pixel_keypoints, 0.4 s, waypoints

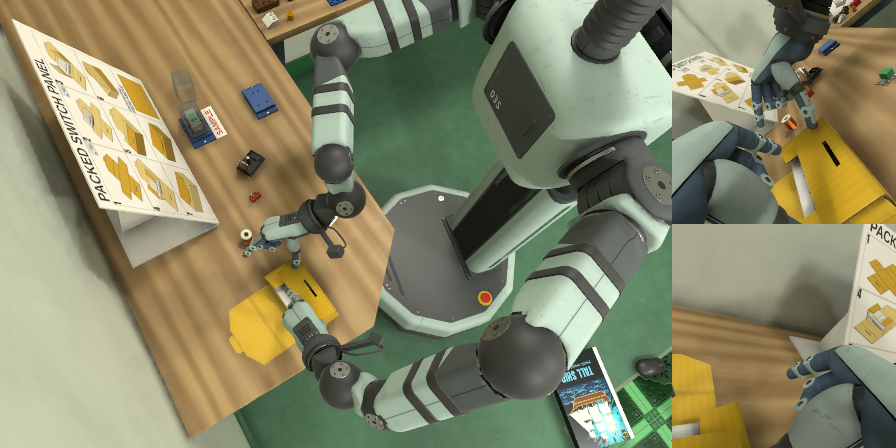R -126 68 919, -29 71 64, -96 -22 -19, 58, tips 14 -8 103, 13 89 104, 5 37 62, -9 34 55. L -56 164 879, -7 4 100, 64 77 2, 61, tips 13 11 103, 13 -89 104, 5 -37 63, -8 -34 56. Base. Camera 947, 5 -36 -93

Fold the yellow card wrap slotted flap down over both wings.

R450488514453558515418546514t487504499m500500500r500500500 L474652523482652523457607516t500501500i500501500m500500500r500500500 B500500500
